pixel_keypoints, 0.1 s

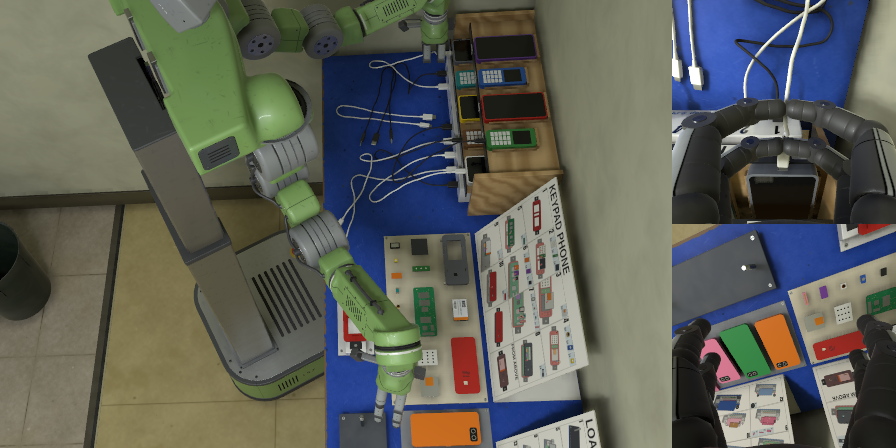R 122 322 1542, 6 46 88, 29 -86 43, 126, tips 18 -74 147, 18 74 147, -18 74 147, -18 -74 147. L 256 -449 2052, 7 46 89, 0 -89 46, 0, tips 19 8 131, 18 -6 131, -18 -7 129, -18 7 129. Base. Camera 2527, -6 -46 -88

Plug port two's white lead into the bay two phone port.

R560711500550790500569688500i500500500m500500500r500500500 L597201501594239503595256498t500510500i500488500m500489502r500511502 B500500500
